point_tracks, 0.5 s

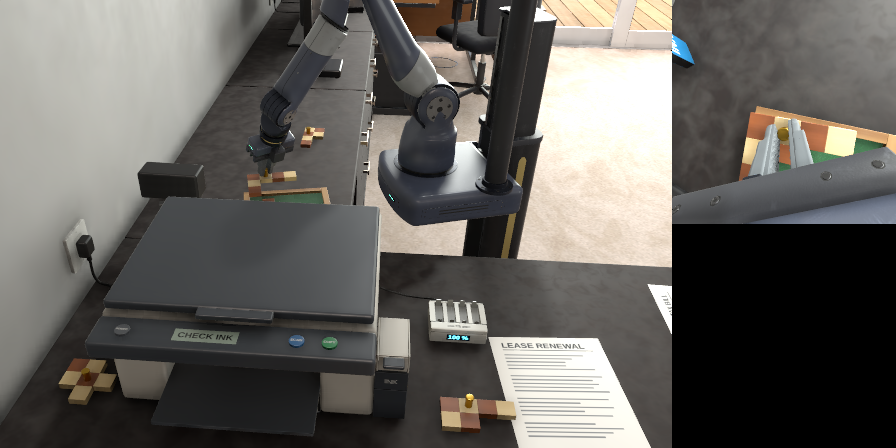R -184 -142 1608, -23 58 78, 82 -32 48, 13. Base. Camera 855, 0 -84 -54
0: (271.3, 136.8, 1.514)
1: (258.7, 170.3, 1.600)
2: (269.9, 166.8, 1.616)
base: (0.000, 0.000, 0.000)

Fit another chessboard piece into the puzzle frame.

0: (273.5, 150.7, 1.523)
1: (263.7, 182.3, 1.613)
2: (270.5, 180.2, 1.622)
